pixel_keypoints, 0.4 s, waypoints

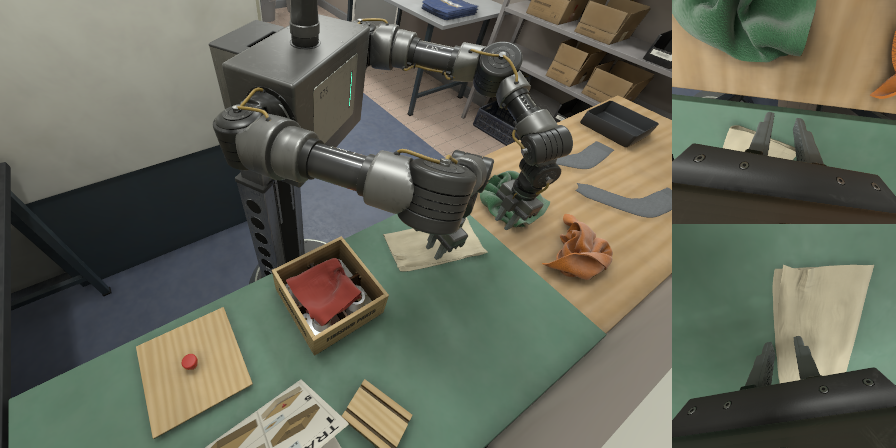R 275 73 912, -4 64 77, -45 -70 56, 28. L 509 -8 989, -3 64 77, 44 70 -56, 28. Base. Camera 1639, 4 -64 -77

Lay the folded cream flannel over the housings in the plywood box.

R612497503611553496588521512 L674452503669508493644481510 B500500500
